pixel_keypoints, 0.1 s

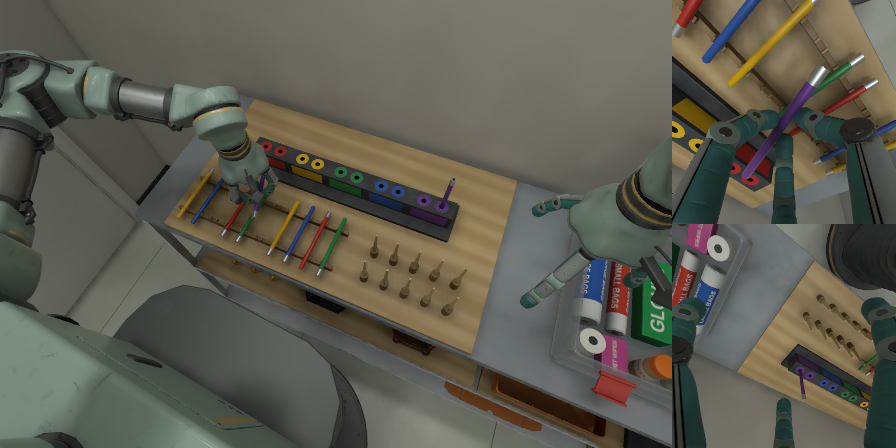R 313 50 495, 3 46 89, -94 -28 18, 142, tips 0 -82 147, 71 41 147, -71 41 147. L -167 -71 782, 7 42 90, -57 76 -31, 18, tips 0 20 147, 12 -7 149, -15 -8 147. Base. Camera 1565, -4 -46 -89

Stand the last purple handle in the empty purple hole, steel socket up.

R787491500 L427390472456449466459434462t500499499i496502500m502498500 B500500500
